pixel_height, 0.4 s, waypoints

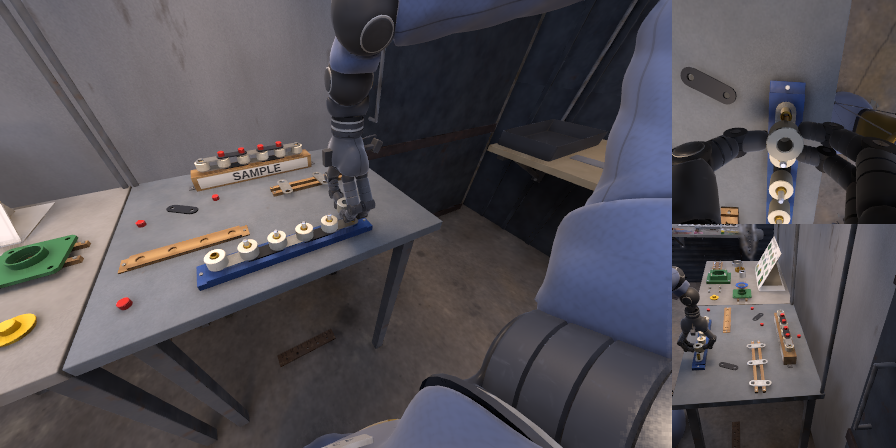R 19 316 433, -1 100 0, 44 1 -90, 30, tips 0 -28 158, 15 25 160, -15 23 160. Base. Camera 385, 0 64 77, 100 0 0

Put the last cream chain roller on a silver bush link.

R351212052498500499485t500506498i500493497m500496498 B500500500
